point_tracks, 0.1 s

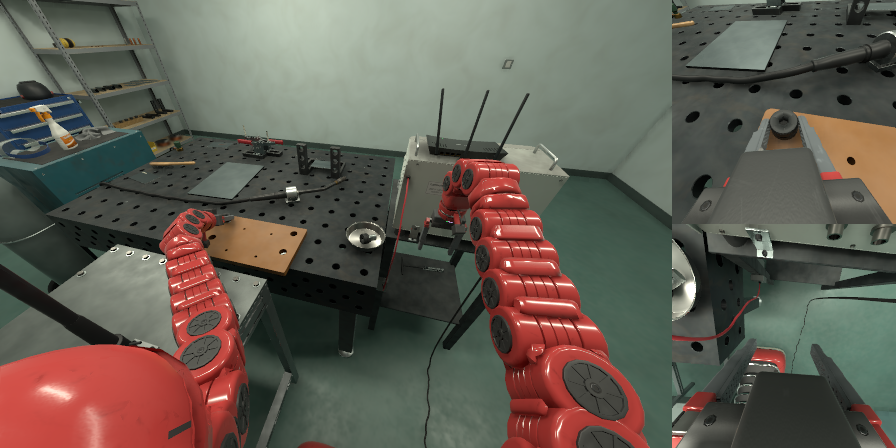R 315 78 711, 0 76 65, 97 17 -19, 80. L -458 -26 929, -3 -11 99, 100 -2 2, 40. Camera 631, 0 -76 -65
0: (446.7, 218.3, 0.633)
1: (418.0, 244.5, 0.721)
2: (451.1, 250.5, 0.702)
10: (209.2, 219.3, 0.810)
11: (231.9, 216.5, 0.930)
12: (217.2, 216.8, 0.928)

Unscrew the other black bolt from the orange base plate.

0: (446.9, 218.4, 0.633)
1: (418.1, 244.5, 0.721)
2: (451.2, 250.5, 0.702)
10: (215.1, 218.9, 0.813)
11: (231.5, 215.8, 0.935)
12: (218.8, 217.5, 0.927)
